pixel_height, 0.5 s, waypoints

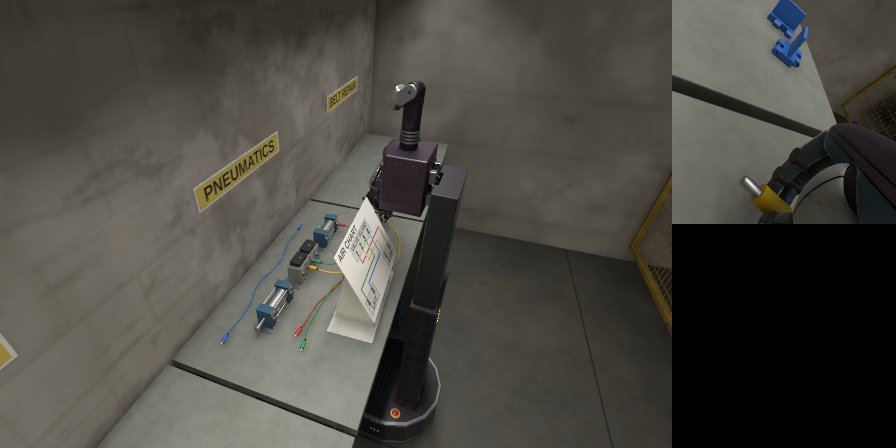R 258 1091 1639, 0 100 -1, 81 0 59, 11, tips 12 25 105, 20 48 105, 6 49 105, -8 34 48, -18 34 43. Base. Camera 1132, 0 56 83, 100 0 0

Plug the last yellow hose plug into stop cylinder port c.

R378210115489497509490t502519494i499492498m499493497r500500500l500501500 B500500500
